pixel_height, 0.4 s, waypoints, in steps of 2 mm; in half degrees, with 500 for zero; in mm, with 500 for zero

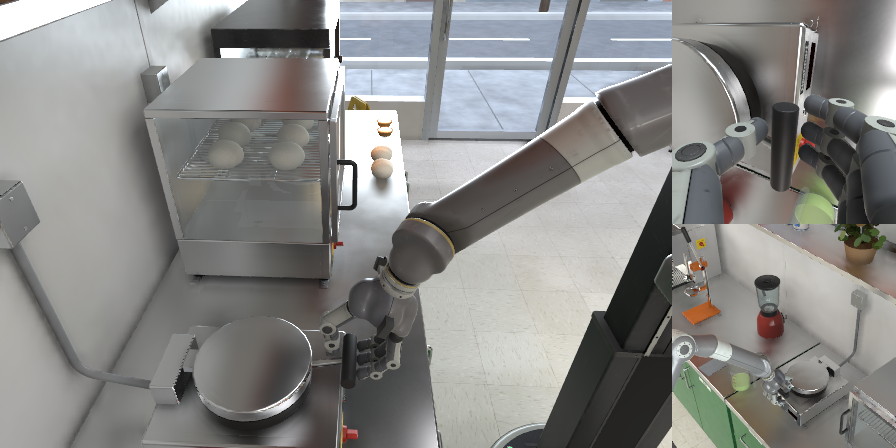R 17 650 543, -40 91 3, 91 41 -5, 35, tips 0 -29 175, 30 29 178, 0 29 178, -30 29 178. Camera 1718, -1 57 82, 100 1 0

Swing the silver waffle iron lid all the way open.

R348351533500500500483t500511499i500491500m500491500r500491500
